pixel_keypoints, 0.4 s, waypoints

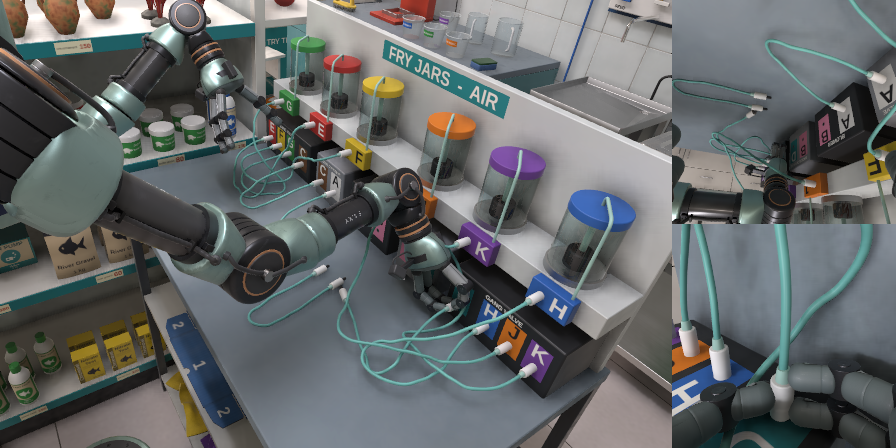R 207 151 882, 45 88 14, -53 14 83, 6, tips 0 -14 130, 12 10 130, -12 10 131. L -167 -185 987, 50 85 16, 56 -46 69, 126, tips 0 75 146, 12 -74 146, -12 -74 147. Base. Camera 1516, 7 -80 -59

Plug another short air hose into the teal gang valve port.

R593529506625617510616617504t500517488i500487492m500484490 L386280503439345501393379505t500500500i500499500m500500500
